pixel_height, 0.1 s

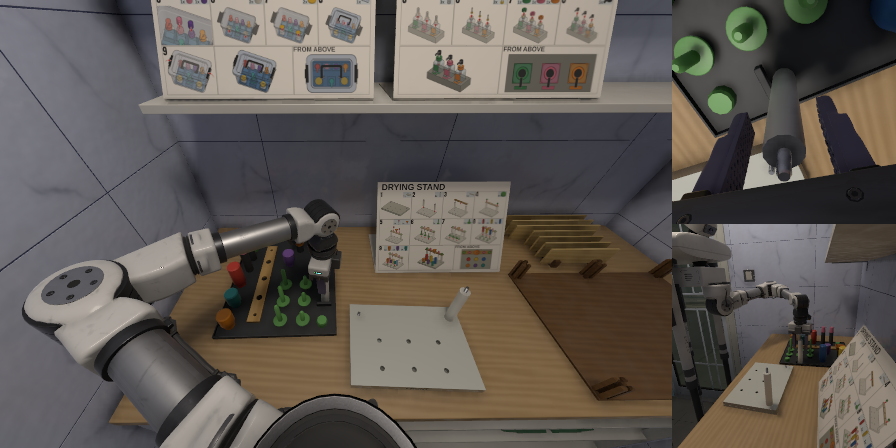R -32 533 386, 0 100 0, 17 0 99, 49. Base. Camera 631, 0 65 76, 100 0 0

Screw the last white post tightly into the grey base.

R323280098501500500466 B500500500
